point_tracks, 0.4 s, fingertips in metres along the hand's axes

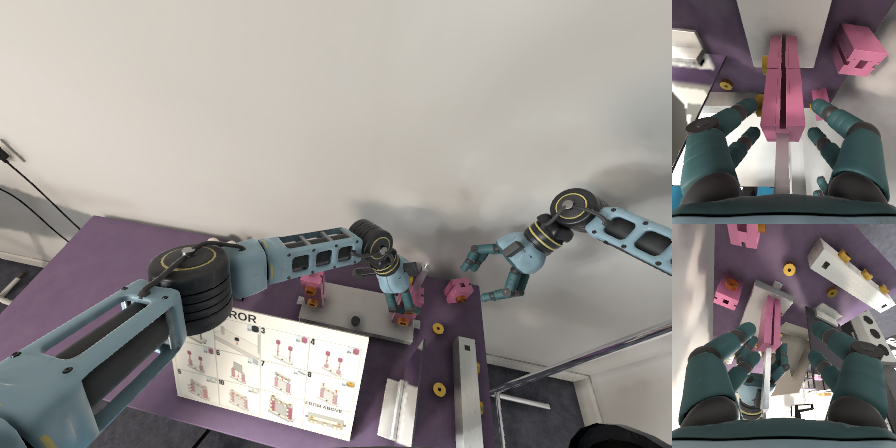R 314 123 623, -48 66 58, 30 74 -60, 57, tips 18 -37 131, 19 37 131, -19 36 131, -19 -36 131. L 173 167 678, 50 62 61, 21 -77 60, 55, tips 18 36 131, 19 -35 131, -19 -36 131, -19 36 131. Base. Head -2 52. Camera 1546, 0 -61 -79
0: (528.4, 245.7, 0.554)
1: (469.9, 264.9, 0.646)
2: (491.3, 295.6, 0.600)
3 thumb: (0.018, -0.037, 0.131)
4 index: (0.019, 0.037, 0.131)
5 middle: (-0.019, 0.036, 0.131)
6 ring: (-0.019, -0.036, 0.131)
10: (388.9, 267.4, 0.605)
11: (409.5, 279.9, 0.701)
12: (407.7, 309.1, 0.656)
13 thumb: (0.018, 0.036, 0.131)
14 index: (0.019, -0.035, 0.131)
15 middle: (-0.019, -0.036, 0.131)
16 ring: (-0.019, 0.036, 0.131)
base: (0.000, 0.000, 0.000)
head: (-0.041, 0.906)

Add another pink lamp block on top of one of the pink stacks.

0: (523.3, 244.9, 0.565)
1: (468.8, 264.7, 0.659)
2: (488.2, 292.8, 0.616)
3 thumb: (0.018, -0.034, 0.131)
4 index: (0.019, 0.032, 0.131)
5 middle: (-0.019, 0.032, 0.131)
6 ring: (-0.019, -0.032, 0.131)
10: (384.9, 265.1, 0.600)
11: (406.3, 277.9, 0.696)
12: (404.2, 307.6, 0.650)
13 thumb: (0.018, 0.037, 0.131)
14 index: (0.019, -0.037, 0.131)
15 middle: (-0.019, -0.037, 0.131)
16 ring: (-0.019, 0.037, 0.131)
